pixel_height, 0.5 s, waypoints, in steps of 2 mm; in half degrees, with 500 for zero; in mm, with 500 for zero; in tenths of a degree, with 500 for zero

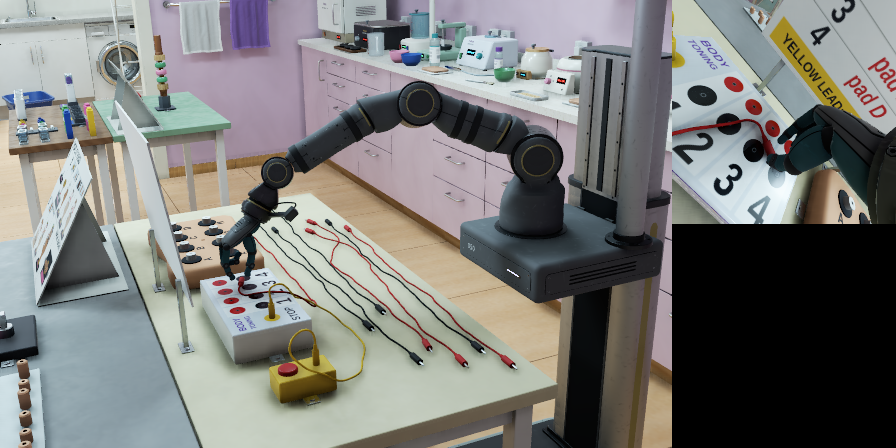R -219 611 1425, 2 100 -1, -88 1 -47, 10, tips 13 23 104, 13 55 105, 6 36 62. Base. Camera 1456, -1 34 94, 100 4 0

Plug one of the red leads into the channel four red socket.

R240266432565506531500t500500500i500500500m499500501 B500500500
